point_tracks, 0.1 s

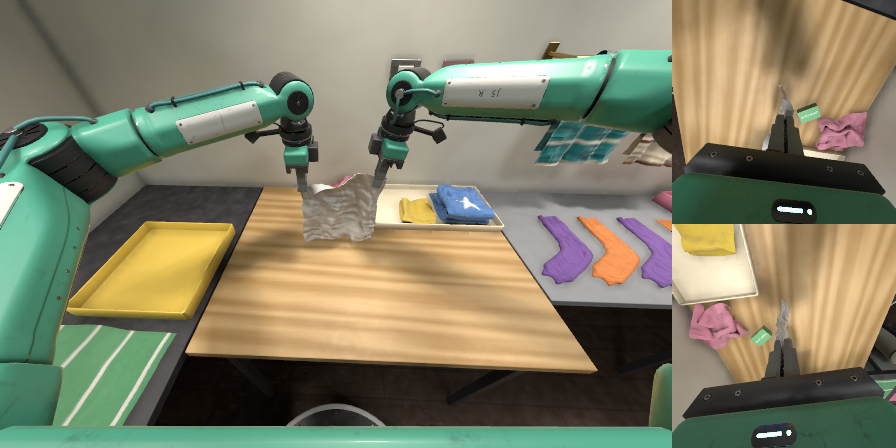R 105 -108 570, -17 69 70, 1 72 -70, 2. L -85 -97 576, 0 70 72, -2 -72 70, 2. Base. Head 0 43. Camera 1334, 0 -73 -69
0: (392.8, 134.7, 0.485)
1: (375.6, 177.9, 0.577)
2: (376.8, 182.9, 0.562)
10: (296.1, 140.2, 0.490)
11: (302.4, 182.6, 0.584)
12: (301.7, 187.8, 0.568)
base: (0.000, 0.000, 0.000)
head: (0.001, 0.752)

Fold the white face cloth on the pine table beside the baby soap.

0: (391.7, 142.2, 0.496)
1: (375.0, 183.1, 0.588)
2: (376.0, 187.9, 0.574)
10: (296.5, 147.7, 0.500)
11: (302.7, 187.4, 0.595)
12: (302.1, 192.8, 0.580)
